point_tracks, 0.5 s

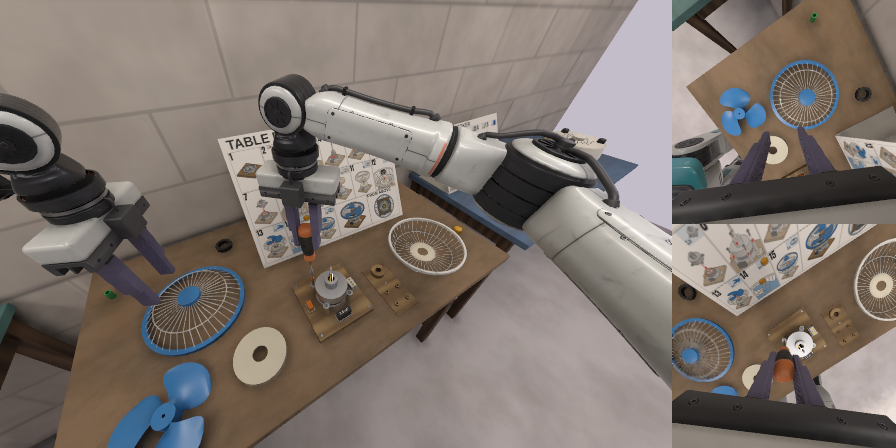R -60 34 468, 0 73 68, 98 14 -16, 29. L -311 102 390, 1 73 68, -12 -68 73, 50. Base. Camera 570, 0 -73 -68
0: (300.1, 191.7, 0.387)
1: (295.4, 237.4, 0.472)
2: (317.6, 241.0, 0.465)
10: (108.8, 233.5, 0.309)
11: (165.2, 265.4, 0.416)
12: (146.6, 300.5, 0.365)
base: (0.000, 0.000, 0.000)

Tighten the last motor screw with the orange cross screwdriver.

0: (301.5, 194.8, 0.391)
1: (302.3, 241.2, 0.473)
2: (311.8, 241.5, 0.472)
10: (108.9, 233.7, 0.309)
11: (165.2, 265.4, 0.416)
12: (146.7, 300.6, 0.365)
